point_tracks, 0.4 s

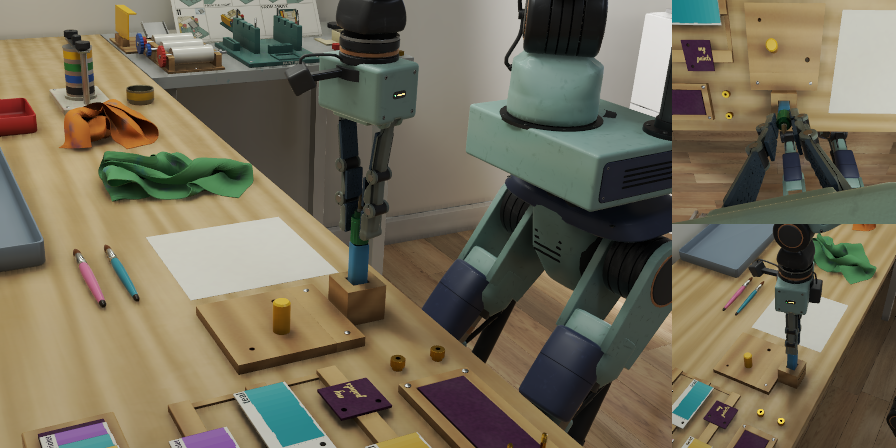R 28 -9 1022, -4 92 39, -67 -32 67, 20. Camera 520, 4 -92 -39
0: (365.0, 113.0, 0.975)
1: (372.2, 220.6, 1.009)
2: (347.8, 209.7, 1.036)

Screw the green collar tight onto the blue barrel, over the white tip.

0: (364.4, 113.5, 0.975)
1: (376.5, 223.2, 1.004)
2: (342.7, 208.1, 1.041)
